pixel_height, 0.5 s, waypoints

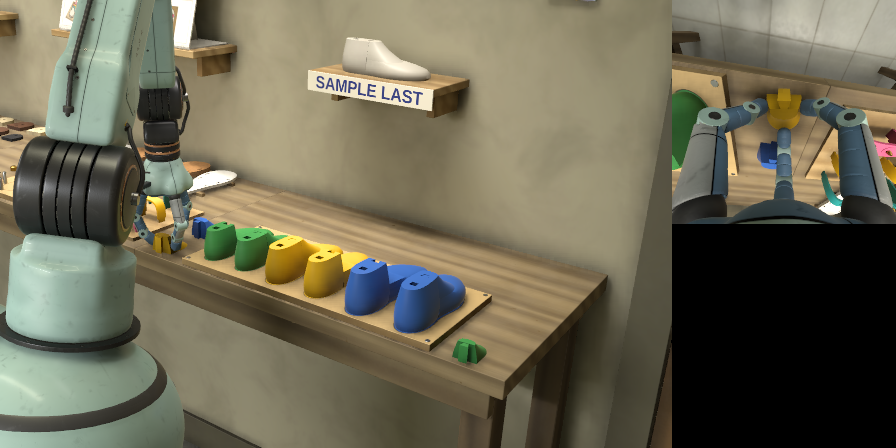R -279 530 1316, 2 100 3, -56 -2 83, 38, tips 0 -29 146, 24 15 146, -21 12 145. Base. Camera 552, 1 35 94, 100 -3 0

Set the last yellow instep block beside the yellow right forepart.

R168227040500500500483t500507498i494495498m505497499 B500500500
